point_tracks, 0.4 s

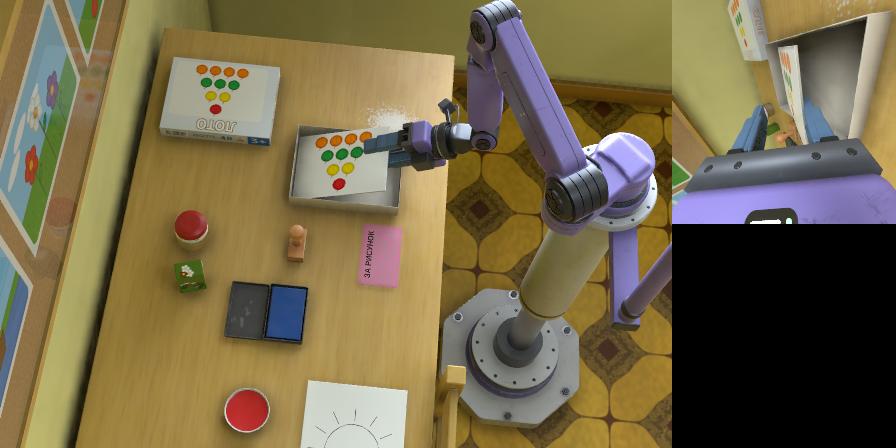R 79 -133 1901, -87 13 47, 48 42 77, 50. Camera 1749, 3 -43 -90
0: (434.7, 142.1, 1.844)
1: (368.2, 143.9, 1.874)
2: (384.8, 161.5, 1.928)

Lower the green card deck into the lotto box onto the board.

0: (434.9, 146.0, 1.856)
1: (369.7, 149.5, 1.892)
2: (388.0, 166.5, 1.944)
